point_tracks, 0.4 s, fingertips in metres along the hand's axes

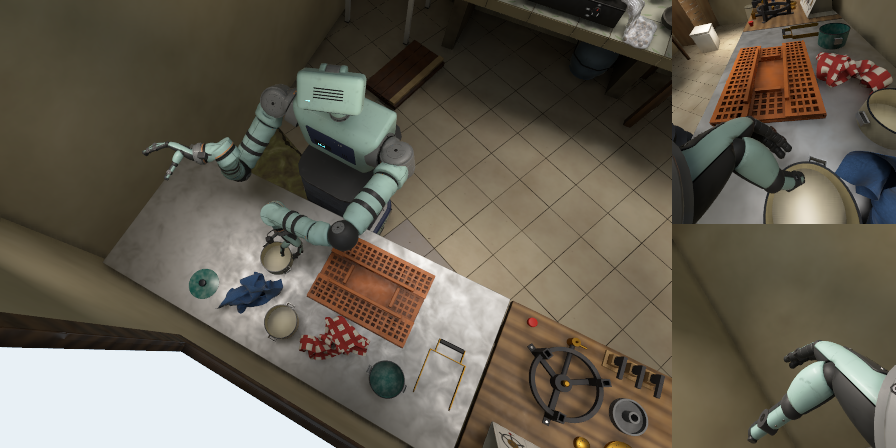R -531 -176 1096, -75 65 -9, -66 -75 7, 81, tips 13 -10 103, 18 89 104, 3 90 105. L -175 116 1374, -33 71 63, -94 -19 -28, 29, tips 13 -19 105, 17 -60 105, 3 -61 105. Base. Camera 1430, -3 -34 -94
0: (187.7, 138.0, 1.107)
1: (166.4, 176.1, 1.093)
2: (145.2, 151.0, 1.100)
3 thumb: (0.013, -0.010, 0.103)
4 index: (0.018, 0.089, 0.104)
5 middle: (0.003, 0.090, 0.105)
10: (296.4, 231.8, 1.299)
11: (281.3, 253.0, 1.367)
12: (294.2, 255.2, 1.381)
13 thumb: (0.013, -0.019, 0.105)
14 index: (0.017, -0.060, 0.105)
15 middle: (0.003, -0.061, 0.105)
base: (0.000, 0.000, 0.000)

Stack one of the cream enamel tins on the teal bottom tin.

0: (187.8, 138.0, 1.107)
1: (166.4, 176.1, 1.093)
2: (145.2, 150.9, 1.100)
10: (298.1, 234.8, 1.330)
11: (285.3, 255.7, 1.401)
12: (293.9, 257.2, 1.410)
13 thumb: (0.013, -0.027, 0.105)
14 index: (0.017, -0.051, 0.106)
15 middle: (0.003, -0.053, 0.105)
